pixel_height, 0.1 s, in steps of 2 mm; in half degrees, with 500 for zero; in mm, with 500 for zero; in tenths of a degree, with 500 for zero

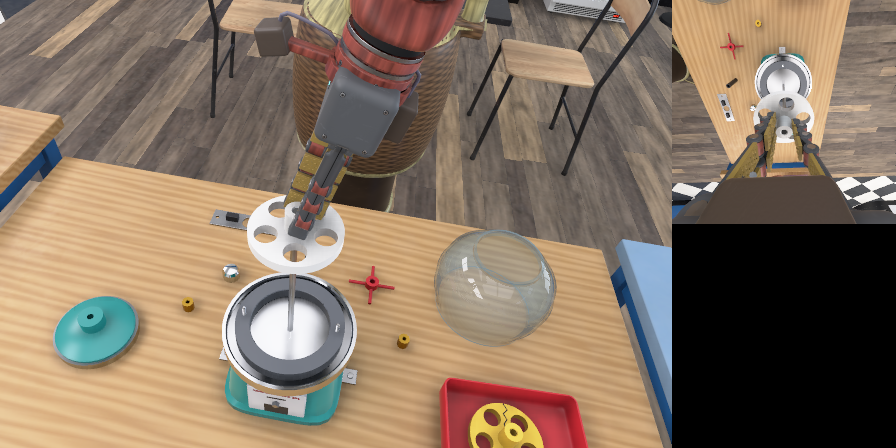R 1 353 349, -26 97 3, -14 -1 -99, 24. Base. Camera 1422, 7 73 68, 100 -9 0

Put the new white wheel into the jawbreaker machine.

R304214531500500500493 B500500500
